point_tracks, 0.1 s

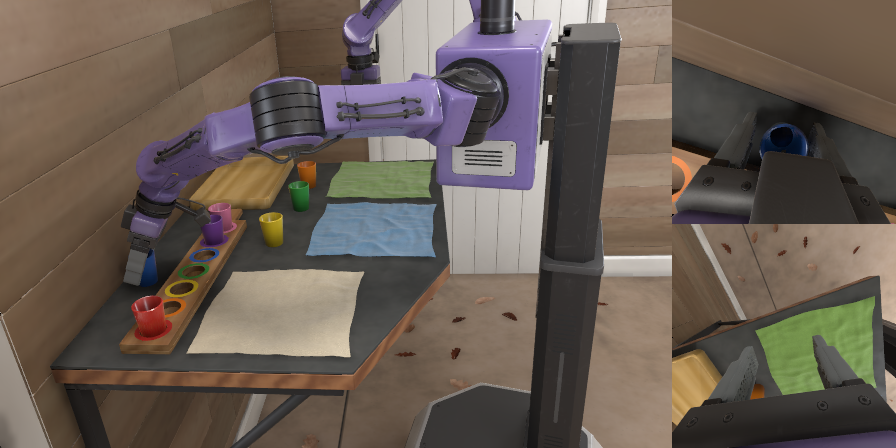R 73 -295 1561, 8 90 42, 95 5 -29, 70. L -370 80 1095, -35 86 38, -4 -42 91, 67. Base. Camera 540, -8 -90 -42
0: (359.4, 66.9, 1.510)
1: (346.1, 112.6, 1.574)
2: (378.6, 112.5, 1.548)
10: (152.1, 210.5, 1.049)
11: (143.4, 254.9, 1.135)
12: (131.1, 277.6, 1.056)
base: (0.000, 0.000, 0.000)

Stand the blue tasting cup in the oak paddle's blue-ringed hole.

0: (359.4, 67.0, 1.510)
1: (346.1, 112.6, 1.574)
2: (378.6, 112.5, 1.548)
10: (152.0, 210.5, 1.049)
11: (143.0, 255.5, 1.133)
12: (131.3, 277.1, 1.057)
